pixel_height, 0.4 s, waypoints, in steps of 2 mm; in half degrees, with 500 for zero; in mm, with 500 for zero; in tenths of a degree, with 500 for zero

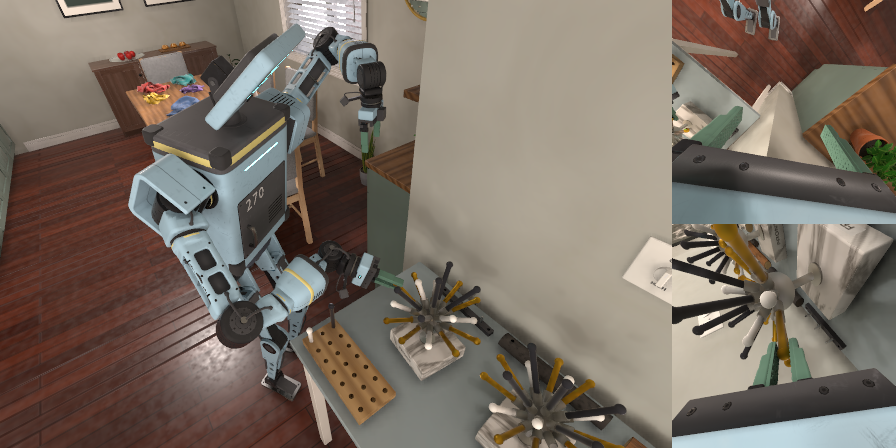R 129 758 636, 91 29 -28, -22 94 26, 16. L 86 525 1057, 0 100 0, 39 0 92, 110. Base. Camera 1742, -4 64 77, 100 6 0

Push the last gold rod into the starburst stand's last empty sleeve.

R397284491500501501515 L370140608500500500500 B500500500
